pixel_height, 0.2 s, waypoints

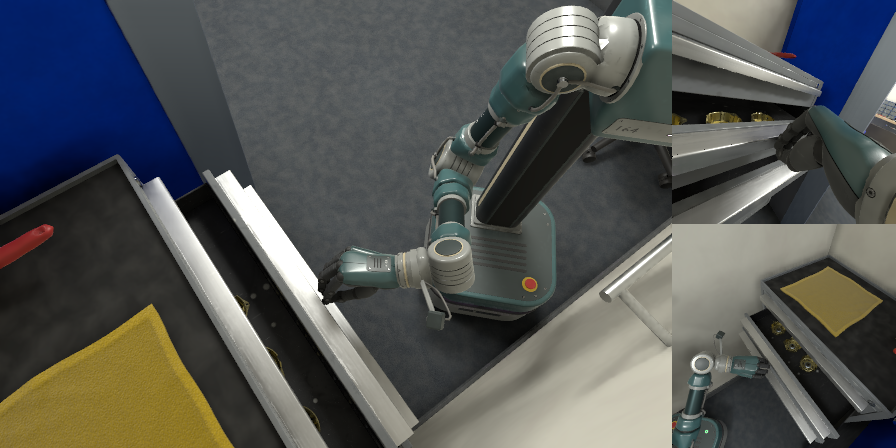R -11 804 213, -59 78 -22, -80 -55 25, 0, tips 13 41 123, 21 49 125, 4 52 125, -13 51 122, -28 53 109. Camera 962, 0 91 40, 100 0 0

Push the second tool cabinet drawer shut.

R316304159500500500500t501503500i500500500m499499500r500500500l500500500
